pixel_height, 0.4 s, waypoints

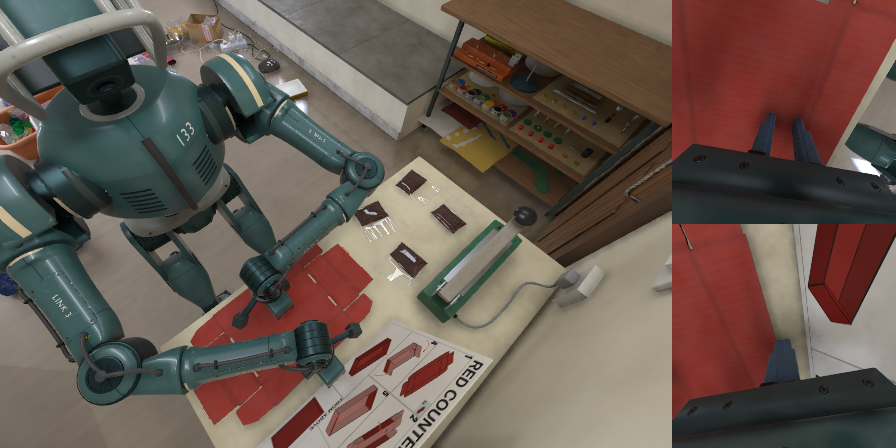R -10 762 62, 7 99 -8, 67 -11 -73, 0. L -130 764 200, 0 100 0, -68 0 74, 25. Base. Camera 779, 2 87 49, 100 -3 0

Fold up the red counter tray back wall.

R320362034506500507501 L277304005500500499501 B500500500
